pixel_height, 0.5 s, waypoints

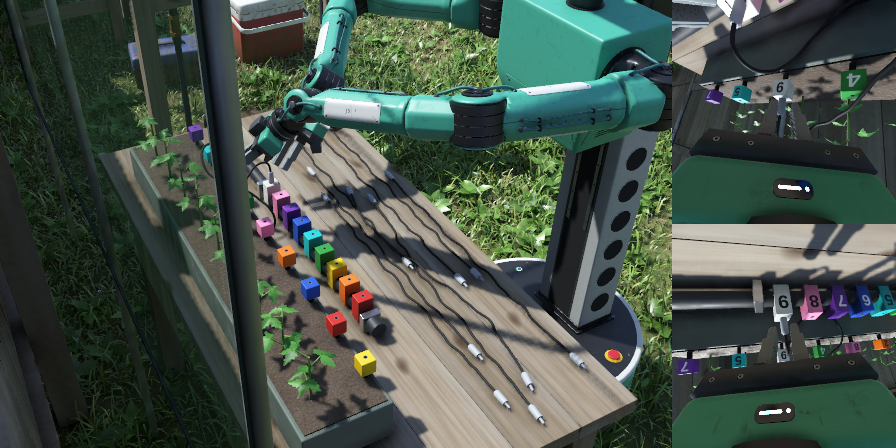R -140 1022 1547, -50 70 -50, 71 0 -71, 19. L -218 957 1459, -70 70 9, -12 1 -99, 19. Base. Camera 1123, -1 61 79, 100 1 0

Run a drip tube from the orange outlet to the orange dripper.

R303132166534480495500 L302165188481516473500 B500500500
